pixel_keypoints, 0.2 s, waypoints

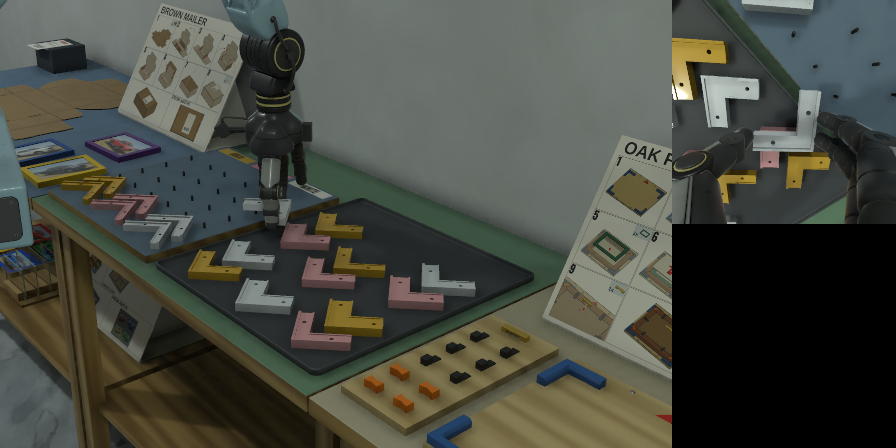R -105 -37 1637, 0 90 43, 9 -43 90, 81, tips 0 -53 176, 30 51 178, 0 51 178, -30 110 168. Base. Camera 693, 1 -92 -40

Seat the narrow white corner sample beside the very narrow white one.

R399367516398475520406447511t500505500i500497500m500497500r500499501 B500500500
